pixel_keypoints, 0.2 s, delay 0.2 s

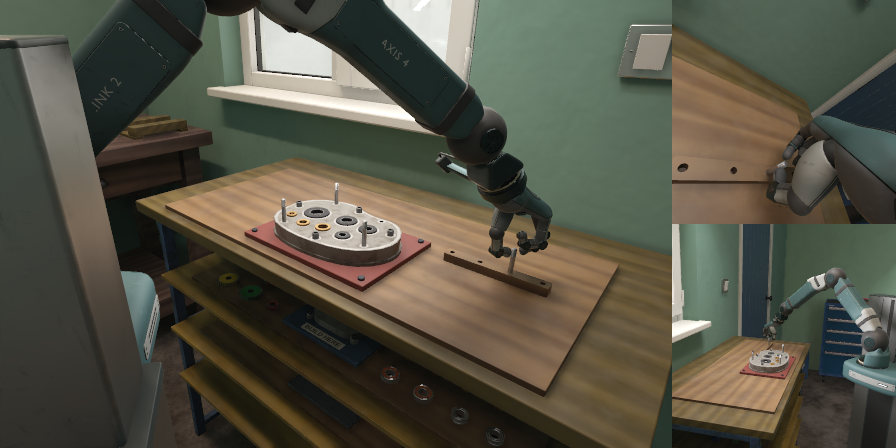R 287 54 691, -1 91 41, 96 -11 25, 8, tips 18 31 107, 18 63 108, 6 44 74. Base. Camera 385, 1 -91 -41

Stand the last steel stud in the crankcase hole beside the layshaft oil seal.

R691444501671551502682548499t500505500i501495500m500500500 B500500500
